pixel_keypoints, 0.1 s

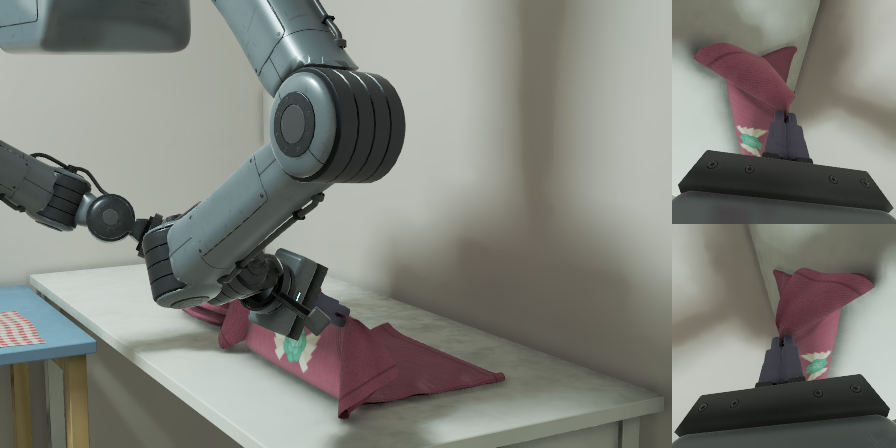R -2 114 1333, 57 31 76, -39 92 -8, 4. L -146 75 1590, 90 40 17, 39 -92 8, 4. Base. Camera 437, 0 -99 -15

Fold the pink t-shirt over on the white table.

R427620495489641496481672495 L319544496396579496388604496 B500500500
